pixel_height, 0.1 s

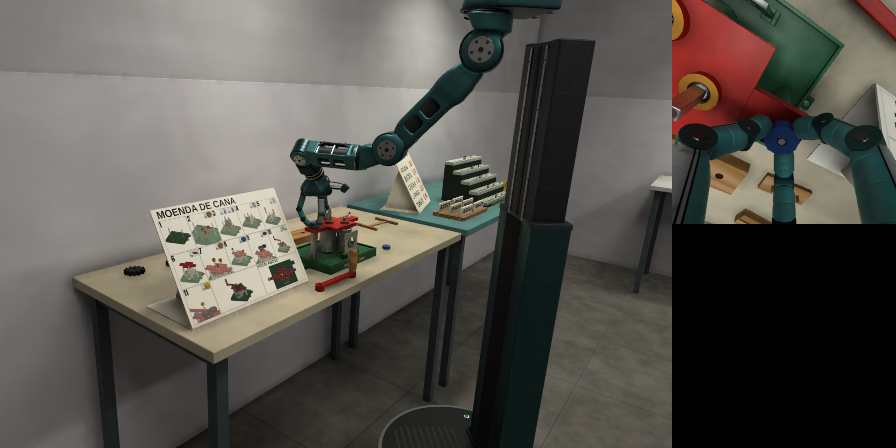R -49 431 1554, -1 100 0, -59 -1 -81, 22, tips 0 -21 152, 15 9 151, -17 10 151. Base. Camera 576, 1 27 96, 100 -4 0

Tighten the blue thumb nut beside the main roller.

R313221145500560499485t500525486i476486483m528484481
